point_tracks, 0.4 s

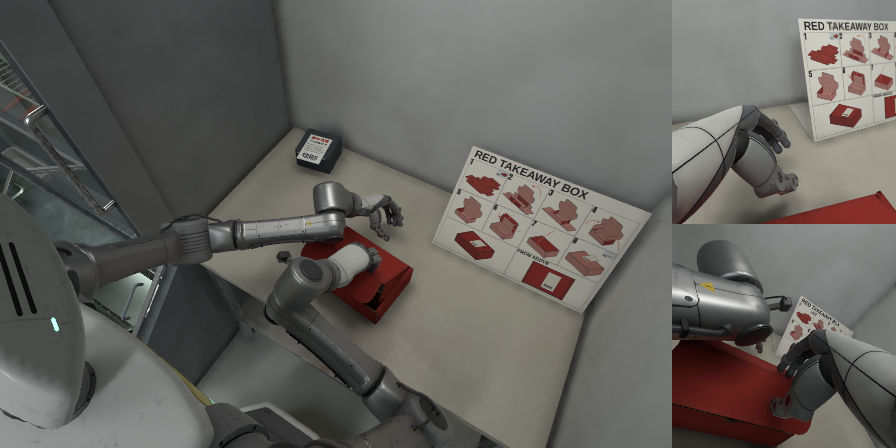R 44 107 974, 18 39 90, 75 -65 13, 41, tips 14 21 135, 25 79 136, 6 79 135, -11 79 131. L 153 14 1143, 48 72 50, -55 69 -47, 40, tips 14 -22 134, 25 -79 135, 6 -79 135, -12 -80 131. Base. Camera 1827, -2 -57 -82
0: (345.7, 251.8, 0.866)
1: (344.1, 277.4, 0.970)
2: (363.5, 260.0, 0.978)
3: (0.014, 0.021, 0.135)
4: (0.025, 0.079, 0.136)
5: (0.006, 0.079, 0.135)
6: (-0.011, 0.079, 0.131)
10: (371.7, 195.3, 1.083)
11: (385.4, 236.0, 1.128)
12: (396.0, 220.7, 1.157)
13: (0.014, -0.022, 0.134)
14: (0.025, -0.079, 0.135)
15: (0.006, -0.079, 0.135)
16: (-0.012, -0.080, 0.131)
base: (0.000, 0.000, 0.000)

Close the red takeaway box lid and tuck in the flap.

0: (345.7, 252.0, 0.866)
1: (344.4, 277.2, 0.970)
2: (363.3, 260.4, 0.978)
3: (0.014, 0.023, 0.134)
6: (-0.011, 0.080, 0.131)
10: (375.1, 197.8, 1.082)
11: (388.1, 238.6, 1.129)
12: (399.0, 223.2, 1.157)
13: (0.014, -0.023, 0.134)
